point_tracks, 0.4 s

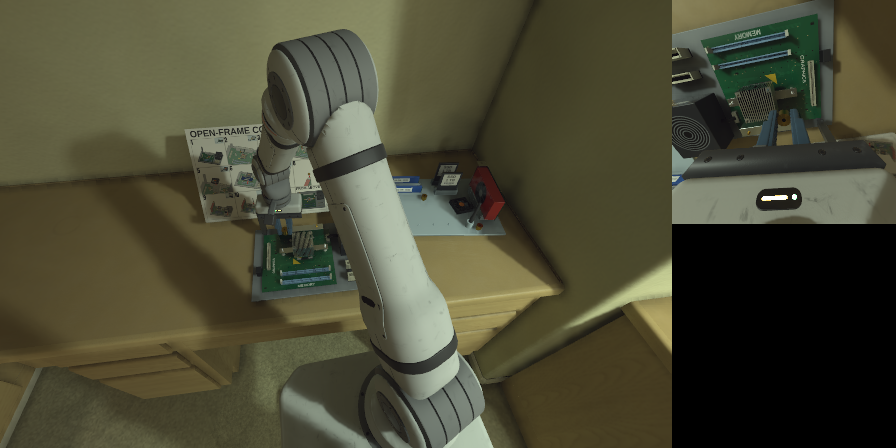R -143 16 836, 0 64 77, -100 3 -2, 18. Camera 778, 0 -64 -77
0: (277.2, 198.7, 0.743)
1: (290.5, 228.5, 0.836)
2: (277.1, 228.9, 0.836)

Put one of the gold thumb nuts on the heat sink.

0: (272.6, 213.8, 0.770)
1: (282.7, 240.5, 0.864)
2: (275.8, 241.9, 0.861)
